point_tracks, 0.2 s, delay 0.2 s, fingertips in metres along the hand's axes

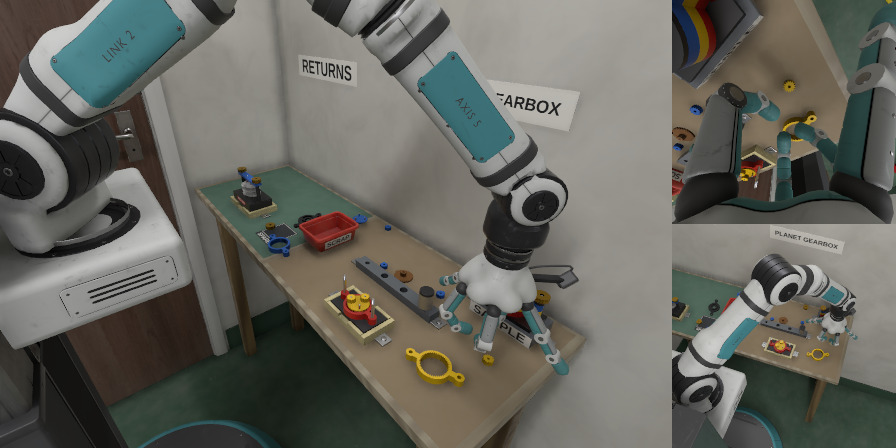R 231 175 585, -3 86 52, -84 26 -48, 26, tips 0 -21 132, 110 -36 132, 12 17 133, -12 17 133, -111 -36 131. Base. Camera 511, -2 -86 -50
0: (498.4, 273.3, 0.523)
1: (487.8, 326.2, 0.596)
2: (469.2, 337.7, 0.574)
3 thumb: (0.000, -0.021, 0.132)
4 index: (0.110, -0.036, 0.132)
5 middle: (0.012, 0.017, 0.133)
6 ring: (-0.012, 0.017, 0.133)
7 little: (-0.111, -0.036, 0.131)
base: (0.000, 0.000, 0.000)

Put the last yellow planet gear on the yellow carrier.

0: (508.3, 290.4, 0.531)
1: (501.7, 341.8, 0.600)
2: (481.2, 352.5, 0.582)
3 thumb: (0.000, -0.020, 0.132)
4 index: (0.114, -0.037, 0.128)
5 middle: (0.012, 0.018, 0.133)
6 ring: (-0.013, 0.017, 0.132)
7 little: (-0.113, -0.037, 0.130)
